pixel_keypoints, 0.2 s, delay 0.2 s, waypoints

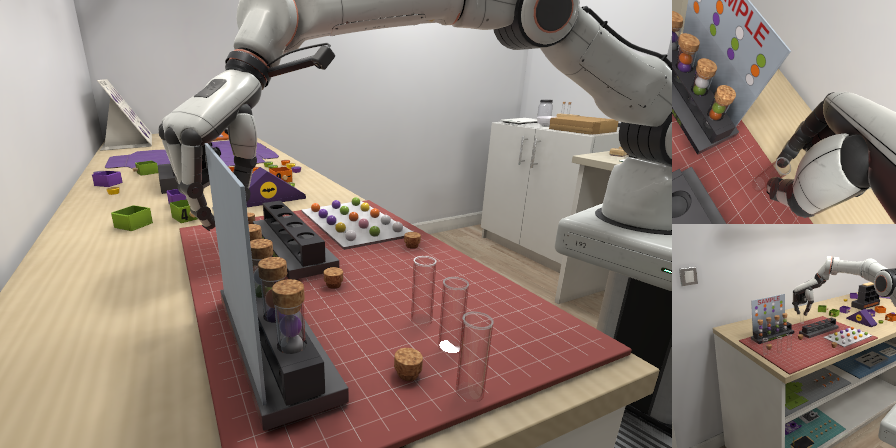R -161 -16 581, 1 94 33, -65 25 -71, 6, tips 21 48 176, 22 87 178, 9 64 89, -15 60 80, -31 60 72. Camera 277, -2 -94 -35

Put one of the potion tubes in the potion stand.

R424295526434424522424428527t501512497i502489497m500499501r500500500l501499500
